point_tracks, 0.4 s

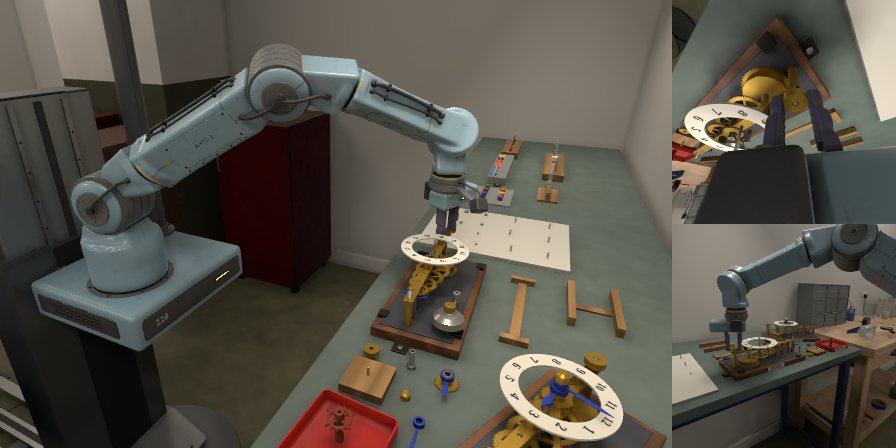R 216 12 875, 1 92 40, 79 -25 56, 23. Base. Camera 461, 0 -91 -41
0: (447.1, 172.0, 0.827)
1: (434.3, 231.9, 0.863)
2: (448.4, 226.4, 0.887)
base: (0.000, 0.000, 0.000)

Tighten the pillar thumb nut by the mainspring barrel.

0: (445.4, 171.1, 0.836)
1: (434.5, 227.5, 0.885)
2: (444.5, 227.9, 0.883)
